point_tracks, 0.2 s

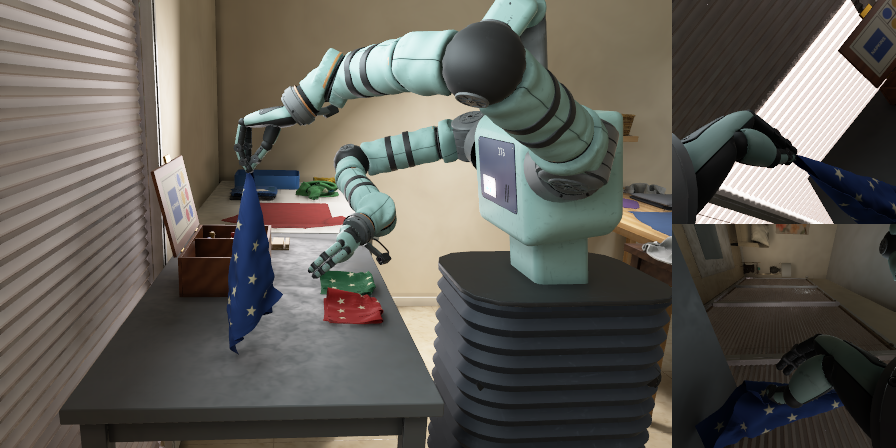R -34 88 965, -74 66 -14, 3 -18 -98, 25, tips 13 22 104, 17 58 105, 3 60 105. L -144 -98 884, -31 92 23, 95 32 -1, 0, tips 12 -37 105, 17 -42 105, 4 -37 105. Base. Camera 478, 3 -97 -24
0: (364.5, 228.0, 0.982)
1: (316.2, 272.6, 0.987)
2: (316.1, 270.4, 0.943)
3: (0.013, 0.022, 0.104)
4: (0.017, 0.058, 0.105)
5: (0.003, 0.060, 0.105)
10: (268.5, 93.3, 0.856)
11: (254.2, 165.9, 0.884)
12: (242.8, 162.1, 0.884)
13: (0.012, -0.037, 0.105)
14: (0.017, -0.042, 0.105)
15: (0.004, -0.037, 0.105)
base: (0.000, 0.000, 0.000)

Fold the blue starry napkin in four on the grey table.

0: (358.9, 235.3, 0.998)
1: (308.4, 277.1, 0.993)
2: (309.3, 271.4, 0.944)
3: (0.013, 0.017, 0.105)
4: (0.017, 0.062, 0.106)
5: (0.003, 0.062, 0.106)
10: (268.5, 93.4, 0.856)
11: (254.2, 165.9, 0.884)
12: (242.7, 162.1, 0.884)
13: (0.015, -0.057, 0.095)
14: (0.016, -0.027, 0.098)
15: (0.004, -0.032, 0.101)
